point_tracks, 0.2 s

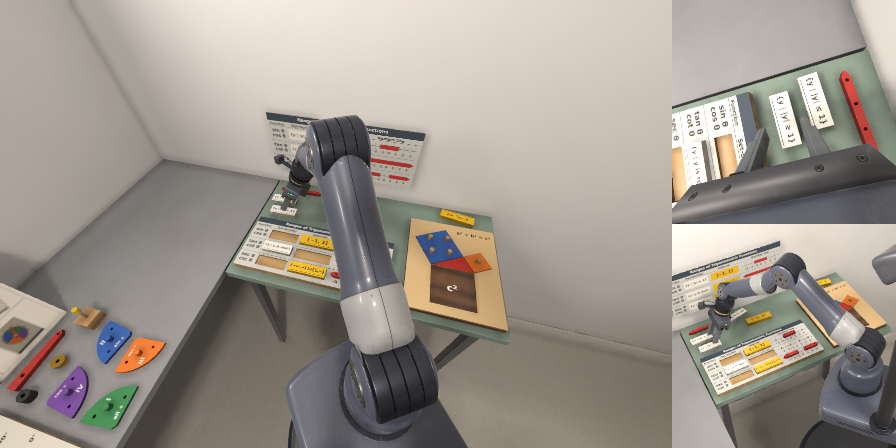R -171 -78 928, -43 51 74, 23 -73 64, 47. Base. Camera 719, 0 -65 -76
0: (297.1, 178.9, 0.839)
1: (282.5, 207.4, 0.907)
2: (289.3, 194.4, 0.950)
base: (0.000, 0.000, 0.000)

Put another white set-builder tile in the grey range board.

0: (296.7, 181.1, 0.846)
1: (282.1, 209.0, 0.915)
2: (288.7, 195.9, 0.957)
